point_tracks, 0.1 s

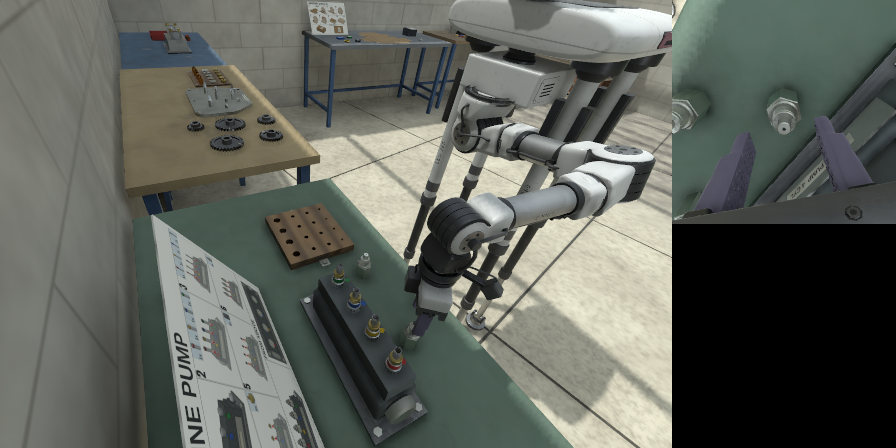R 157 174 598, -8 77 64, -22 61 -76, 49. Base. Camera 596, 8 -77 -64
0: (435.9, 272.8, 0.522)
1: (418.5, 300.6, 0.624)
2: (417.8, 331.1, 0.572)
base: (0.000, 0.000, 0.000)

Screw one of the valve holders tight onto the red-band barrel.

0: (435.0, 274.8, 0.525)
1: (417.9, 302.1, 0.628)
2: (417.1, 332.6, 0.575)
